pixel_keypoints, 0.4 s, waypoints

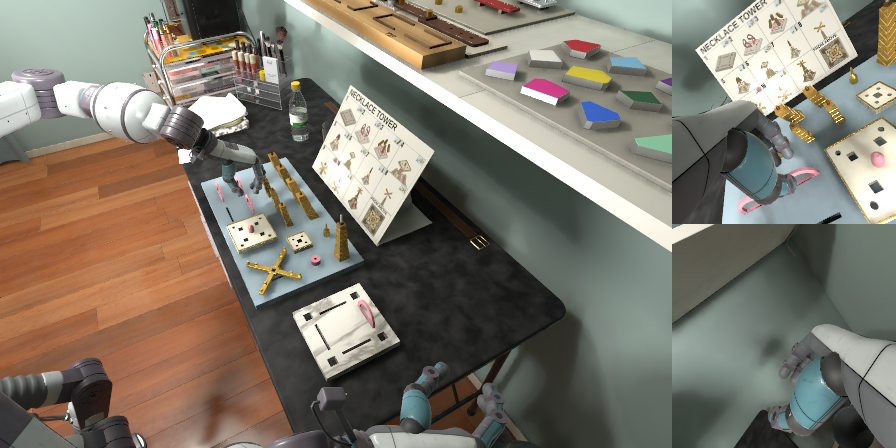R 176 224 544, 51 -35 78, 85 36 -39, 45, tips 21 26 153, 30 91 154, 6 91 154. L -259 -104 1145, 3 72 70, -88 35 -32, 23, tips 21 -37 153, 34 -80 155, 9 -79 155. Base. Camera 1540, -2 -72 -70

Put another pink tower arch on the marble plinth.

R598844500604723499646758502t500500500i500500500m500500500 L403399507406453508417447505t500499500i500502500m500501500 B500500500
